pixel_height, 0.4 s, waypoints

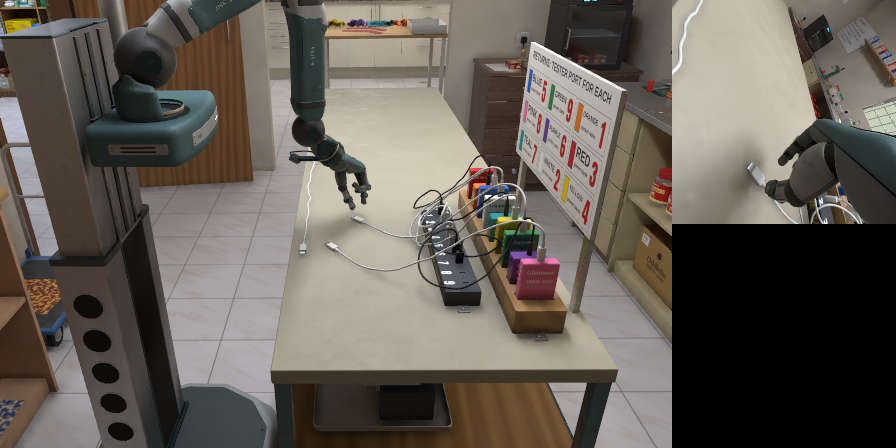R 46 584 1272, 22 95 -22, 70 0 71, 14, tips 15 26 124, 15 68 126, 6 43 74. Base. Camera 639, -1 45 89, 100 1 0

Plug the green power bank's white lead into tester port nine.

R359217012502504501500t500500500i500500500m500500499 B500500500
